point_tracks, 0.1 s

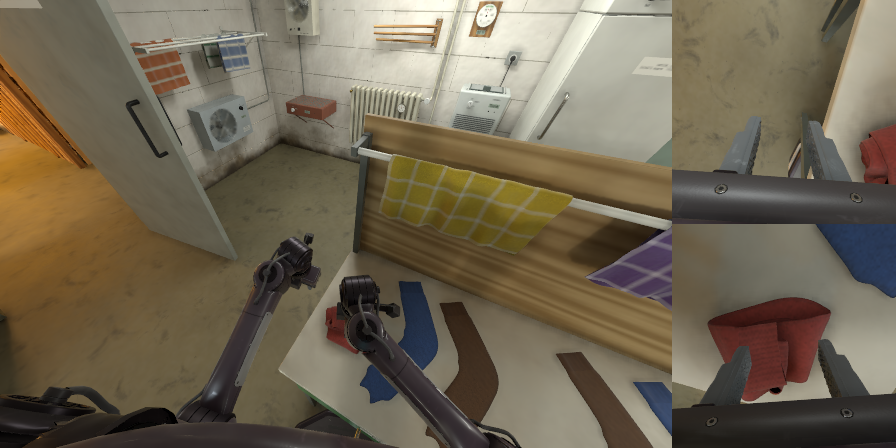R 47 284 628, 0 67 74, -8 74 -67, 60. L -105 187 713, -4 55 83, 94 31 -16, 40. Base. Head 9 45. Camera 1524, 0 -71 -70
0: (354.4, 307.3, 0.539)
1: (352.3, 309.9, 0.655)
2: (351.4, 339.7, 0.601)
10: (298.2, 267.3, 0.613)
11: (310.7, 285.3, 0.708)
12: (293.4, 278.6, 0.718)
base: (0.000, 0.000, 0.000)
head: (0.149, 0.779)

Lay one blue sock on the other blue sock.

0: (356.6, 312.0, 0.532)
1: (354.1, 314.7, 0.647)
2: (353.2, 345.1, 0.592)
10: (302.7, 269.7, 0.612)
11: (313.1, 287.6, 0.707)
12: (296.8, 278.7, 0.719)
